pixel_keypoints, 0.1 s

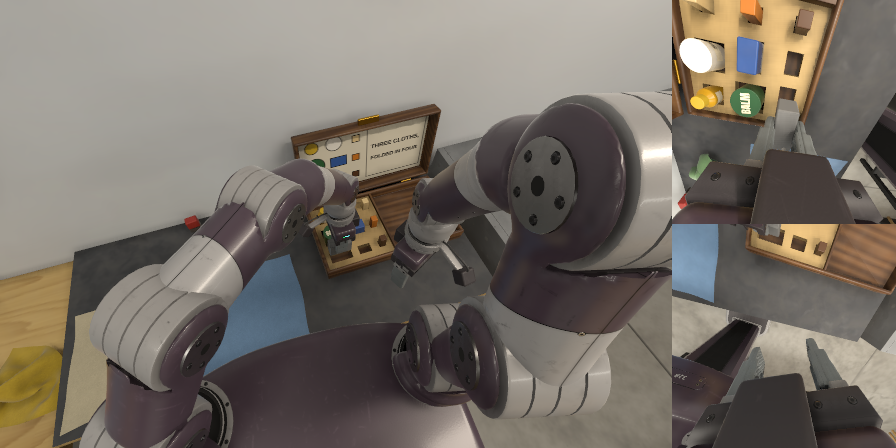R 146 88 633, 0 53 85, 72 -59 37, 61. L 7 47 834, 0 54 84, 33 80 -51, 27. Base. Head -14 57. Camera 836, 0 -54 -84

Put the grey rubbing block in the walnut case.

R586520500 L504496527507542526502523521 B500500500
